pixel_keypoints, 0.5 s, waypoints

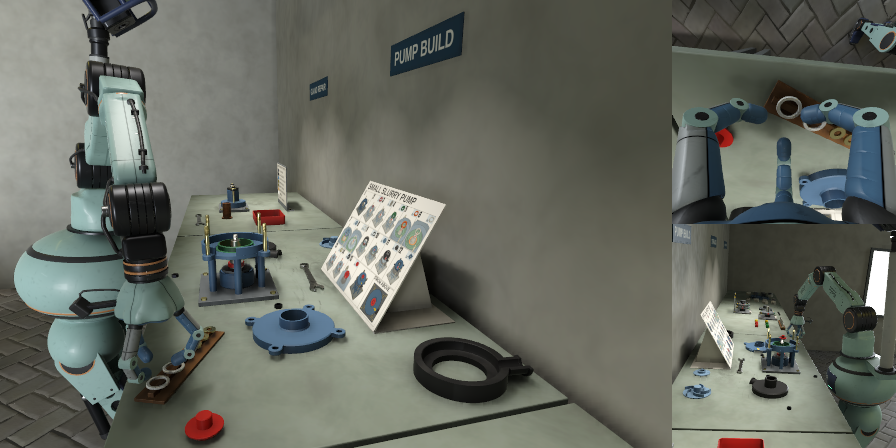R -279 223 652, 0 98 22, 15 -22 96, 41, tips 0 -28 133, 25 14 133, -25 14 133. Base. Camera 1258, 1 -98 -22

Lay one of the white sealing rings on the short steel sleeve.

R314611511309736507332702513t500500500i500500500m499500500 B500500500
